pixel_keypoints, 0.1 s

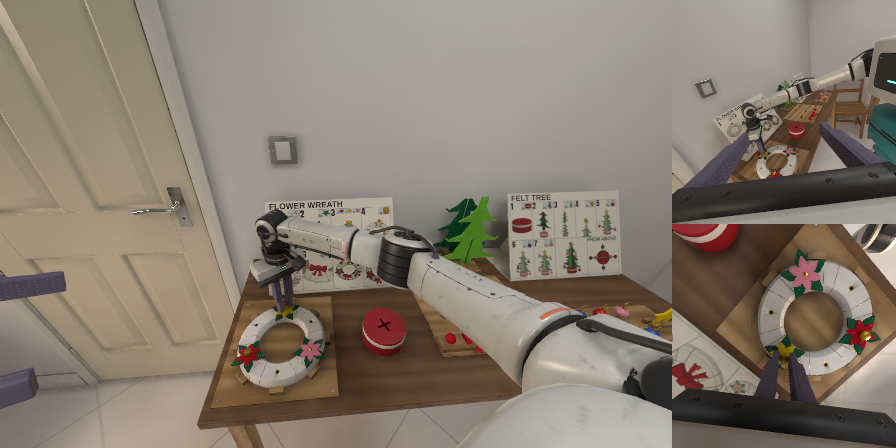R -145 228 670, 0 87 50, -77 32 -55, 17. L -294 99 231, 76 -5 65, 60 42 -68, 128. Base. Head -36 30. Camera 1365, 0 -87 -50

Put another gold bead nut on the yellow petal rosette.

R443571502453615498445623505 L065739501 B500500500 E500500
